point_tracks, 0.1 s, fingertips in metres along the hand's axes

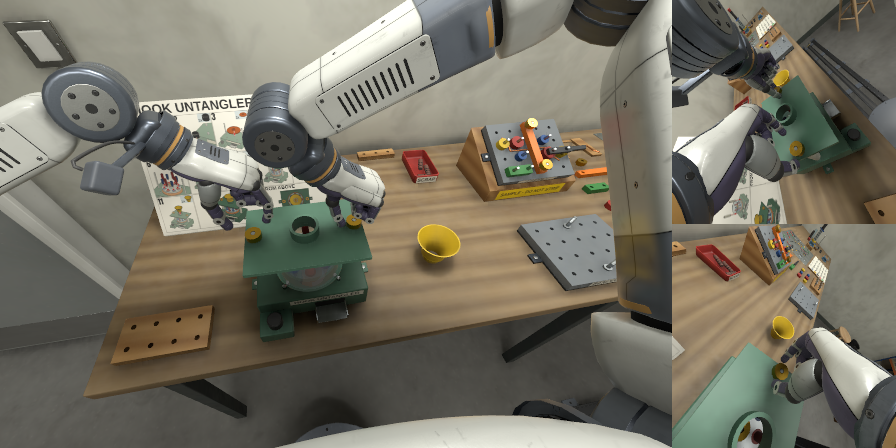R 32 -11 479, 0 66 75, 97 -17 15, 19, tips 14 24 124, 15 70 125, 7 45 64, -10 42 57, -22 41 52. L -143 -7 435, 0 65 76, -97 17 -14, 29, tips 16 -17 125, 15 -77 126, 6 -44 68, -10 -41 60, -22 -40 55. Base. Head -10 49. Camera 524, 0 -66 -75
0: (357.3, 160.1, 0.389)
1: (342.6, 218.7, 0.476)
2: (363.7, 214.9, 0.482)
3 thumb: (0.014, 0.024, 0.124)
4 index: (0.015, 0.070, 0.125)
5 middle: (0.007, 0.045, 0.064)
6 ring: (-0.010, 0.042, 0.057)
7 little: (-0.022, 0.041, 0.052)
10: (222.1, 155.7, 0.345)
11: (230.3, 221.1, 0.432)
12: (261.1, 216.0, 0.439)
13 thumb: (0.016, -0.017, 0.125)
14 index: (0.015, -0.077, 0.126)
15 middle: (0.006, -0.044, 0.068)
16 ring: (-0.010, -0.041, 0.060)
17 little: (-0.022, -0.040, 0.055)
base: (0.000, 0.000, 0.000)
head: (-0.183, 0.849)

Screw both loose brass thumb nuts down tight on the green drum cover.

0: (357.2, 160.3, 0.388)
1: (343.3, 221.4, 0.471)
2: (362.9, 212.7, 0.485)
3 thumb: (0.015, 0.021, 0.124)
4 index: (0.015, 0.071, 0.125)
5 middle: (0.007, 0.043, 0.072)
6 ring: (-0.010, 0.040, 0.063)
7 little: (-0.021, 0.039, 0.056)
10: (205.4, 141.8, 0.327)
11: (204.3, 218.3, 0.407)
12: (261.6, 202.4, 0.429)
13 thumb: (0.015, 0.011, 0.123)
14 index: (0.015, -0.104, 0.124)
15 middle: (0.006, -0.044, 0.074)
16 ring: (-0.010, -0.041, 0.064)
17 little: (-0.022, -0.040, 0.058)
head: (-0.185, 0.849)
